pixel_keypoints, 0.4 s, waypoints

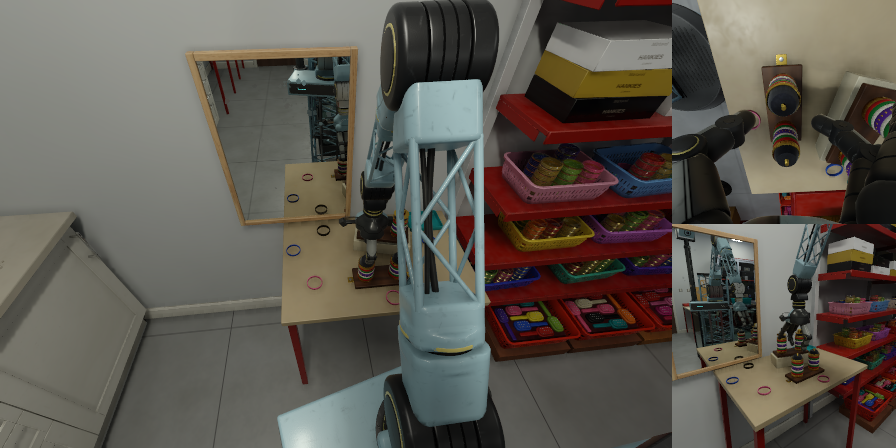R 111 86 1010, 0 70 72, 0 -72 70, 67, tips 0 -46 172, 30 122 159, 0 44 174, -30 121 160. Base. Camera 955, 0 -71 -71

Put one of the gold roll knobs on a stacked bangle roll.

R534497493532549489530517497t500500499i500503498m500500500r500503497 B500500500
